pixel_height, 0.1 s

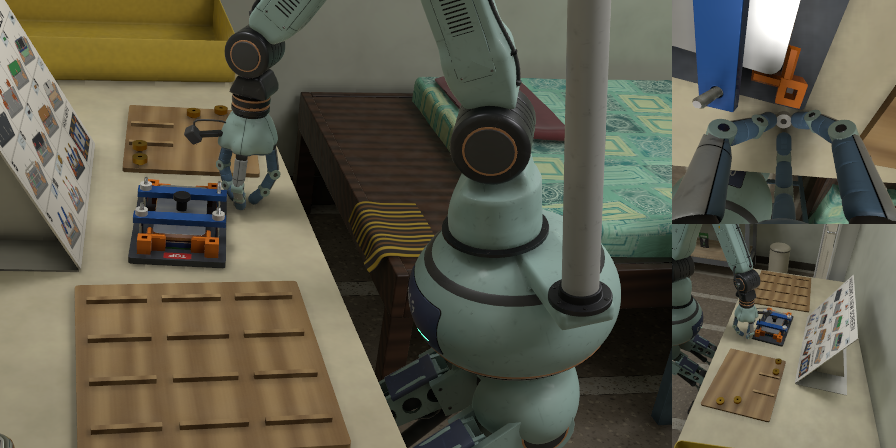R -62 823 1597, 0 100 0, 16 0 99, 19, tips 0 -18 146, 15 9 146, -14 8 146. Base. Camera 837, 5 47 88, 99 -11 0

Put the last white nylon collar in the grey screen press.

R243191022500500500482t500504500i496497499m503498500 B500500500
